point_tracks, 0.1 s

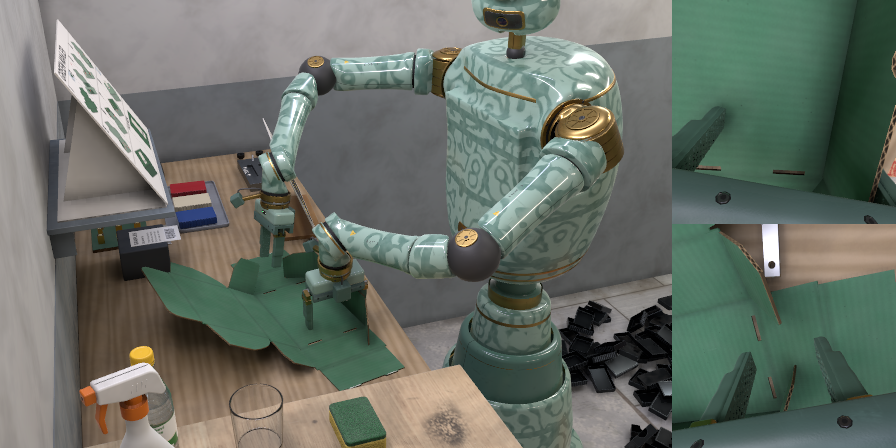R -147 73 1718, -10 94 31, -48 -32 82, 55. L -2 190 1595, 0 80 60, 92 -23 31, 104. Base. Camera 917, -2 -89 -46
0: (273.5, 204.8, 1.681)
1: (276.5, 261.7, 1.688)
2: (262.8, 249.9, 1.749)
10: (334.1, 270.5, 1.522)
11: (361.0, 306.4, 1.614)
12: (306.3, 322.5, 1.575)
base: (0.000, 0.000, 0.000)

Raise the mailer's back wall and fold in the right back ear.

0: (264.0, 207.0, 1.672)
1: (265.6, 265.4, 1.672)
2: (250.0, 251.4, 1.742)
10: (333.4, 275.1, 1.526)
11: (362.3, 309.0, 1.618)
12: (307.8, 326.7, 1.582)
